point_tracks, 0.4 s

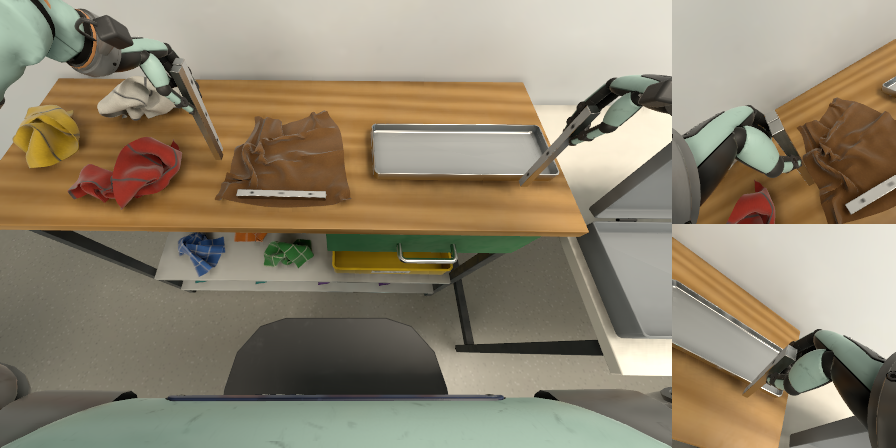R 367 -137 397, -12 43 90, 19 -88 44, 5, tips 16 28 105, 20 50 105, 4 41 102. L -229 -199 418, 35 46 82, 0 87 -49, 13, tips 12 -22 104, 13 -57 105, 5 -38 53. Base. Head 0 55. Camera 1313, 0 -43 -90
0: (679.6, 52.4, 0.290)
1: (578.5, 138.4, 0.392)
2: (575.0, 126.6, 0.403)
3: (0.016, 0.028, 0.105)
4: (0.020, 0.050, 0.105)
5: (0.004, 0.041, 0.102)
10: (113.4, 14.9, 0.320)
11: (188.5, 105.1, 0.410)
12: (194.1, 91.8, 0.426)
13: (0.012, -0.022, 0.104)
14: (0.013, -0.057, 0.105)
15: (0.005, -0.038, 0.053)
base: (0.000, 0.000, 0.000)
head: (-0.002, 0.960)

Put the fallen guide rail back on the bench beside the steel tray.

0: (701.5, 68.9, 0.288)
1: (596.3, 149.9, 0.392)
2: (593.7, 140.1, 0.400)
3: (0.019, 0.045, 0.099)
4: (0.017, 0.034, 0.099)
5: (0.004, 0.042, 0.102)
10: (112.1, 13.6, 0.319)
11: (189.0, 101.7, 0.412)
12: (192.3, 93.7, 0.422)
13: (0.017, -0.056, 0.089)
14: (0.018, -0.024, 0.089)
head: (-0.004, 0.960)
